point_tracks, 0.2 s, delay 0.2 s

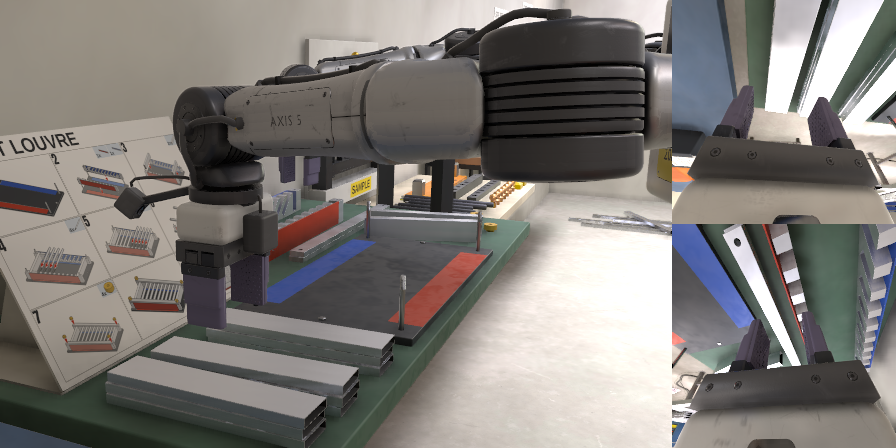R -69 -89 1394, -1 97 22, -86 -12 49, 41. L -105 77 724, -1 97 22, 41 -20 89, 66. Base. Camera 365, 2 -97 -23
0: (298.4, 112.0, 1.367)
1: (312.0, 177.5, 1.379)
2: (284.9, 174.5, 1.409)
10: (225.0, 180.3, 0.697)
11: (250.1, 288.7, 0.762)
12: (202.8, 314.4, 0.685)
base: (0.000, 0.000, 0.000)

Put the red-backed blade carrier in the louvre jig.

0: (293.3, 134.6, 1.395)
1: (307.7, 198.1, 1.411)
2: (278.9, 195.4, 1.433)
10: (225.0, 180.5, 0.697)
11: (250.1, 288.9, 0.762)
12: (202.8, 314.6, 0.685)
